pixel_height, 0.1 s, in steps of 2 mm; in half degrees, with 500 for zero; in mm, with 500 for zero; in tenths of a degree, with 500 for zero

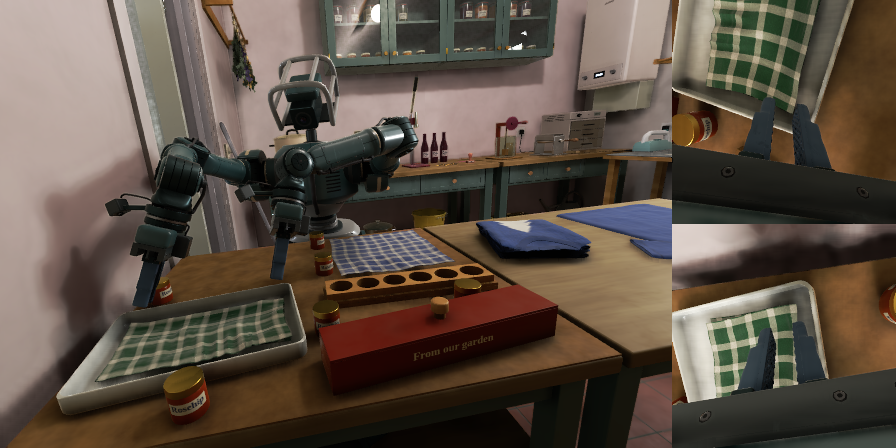R -337 224 462, -33 90 -29, -28 20 94, 18. L -127 225 522, -20 88 -43, -29 36 89, 18. Base. Camera 1105, -2 26 97, 100 8 0

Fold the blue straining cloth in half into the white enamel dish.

R169279449503501495528 L293257449502502498528
